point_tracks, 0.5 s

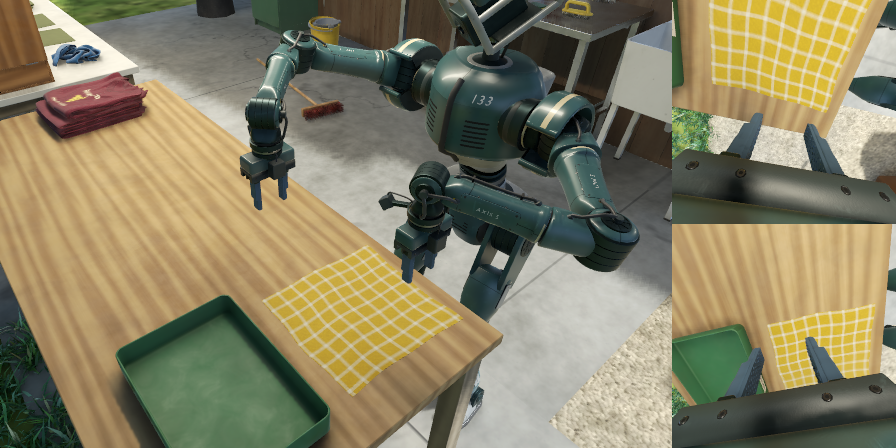R -147 -57 1137, -2 78 62, 77 -38 51, 55. L 166 91 1021, 0 78 62, 77 -40 50, 55. Base. Camera 926, 0 -78 -62
0: (266.2, 151.0, 1.063)
1: (255.3, 203.7, 1.118)
2: (283.3, 191.8, 1.156)
10: (423.7, 221.3, 0.946)
11: (429.9, 259.9, 1.039)
12: (404.6, 276.5, 1.002)
base: (0.000, 0.000, 0.000)

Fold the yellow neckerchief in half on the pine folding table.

0: (266.2, 151.0, 1.063)
1: (255.3, 203.6, 1.119)
2: (283.3, 191.8, 1.157)
10: (423.6, 221.2, 0.946)
11: (429.9, 259.9, 1.040)
12: (404.6, 276.5, 1.002)
base: (0.000, 0.033, -0.002)
